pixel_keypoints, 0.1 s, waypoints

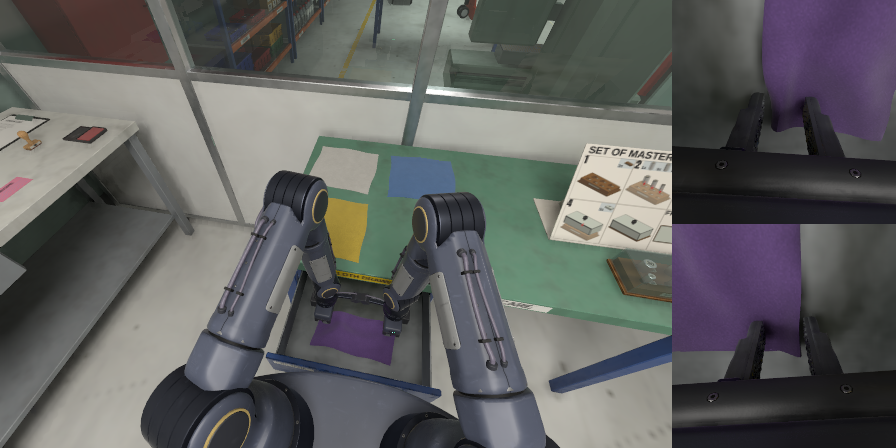R 164 320 880, 0 64 77, 20 -75 63, 33. L -28 290 906, 0 64 77, -20 75 -63, 33. Base. Head 10 50. Camera 1586, 0 -64 -77

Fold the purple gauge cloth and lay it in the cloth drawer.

R557627502 L489608500 B500500500 E499501
